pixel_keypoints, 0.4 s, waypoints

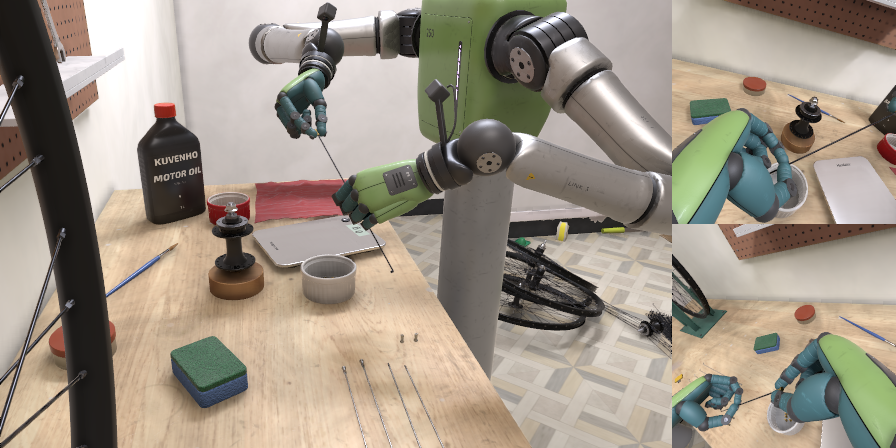R -32 -151 944, 42 78 -46, -90 29 -32, 0, tips 15 40 124, 16 55 126, 7 43 72, -10 41 64, -21 40 58. L 25 -29 878, -37 34 86, 88 -17 45, 0, tips 18 -39 106, 19 -51 108, 7 -44 68, -10 -42 60, -22 -40 54. Camera 469, 0 -92 -38

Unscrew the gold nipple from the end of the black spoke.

R451285500482362505477355494t500503499i500497499m500500500r500500501l500500500 L551421500t501498499i500502499m500500500r500500500l500500500
